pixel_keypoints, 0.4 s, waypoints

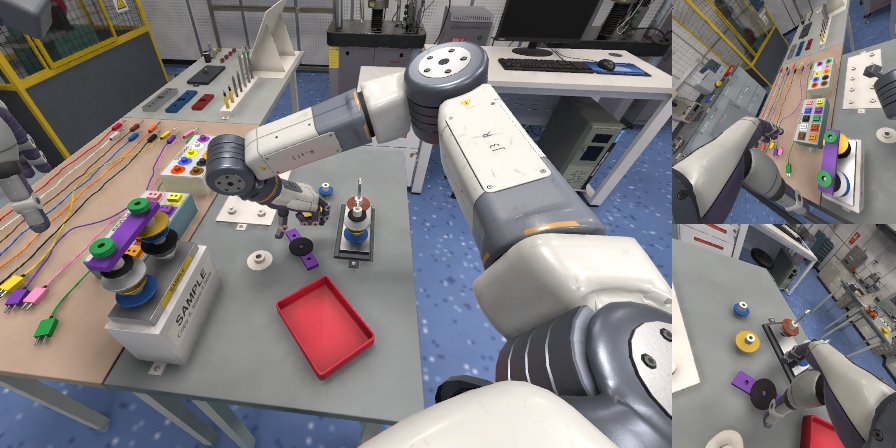R -77 3 656, 0 71 70, 87 -35 35, 77, tips 15 0 125, 23 92 126, 6 94 125, -10 40 66, -21 39 59. L -327 -37 337, 0 71 70, 58 57 -58, 96, tips 15 12 123, 21 -106 124, 4 -106 125, -13 -107 122, -28 -104 102. Base. Head -36 45. Camera 538, 0 -71 -70

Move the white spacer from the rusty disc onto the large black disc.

R472390469460475479491458468t500509500i500486499m500480500r500500499l501501500 L120275500 B500500500
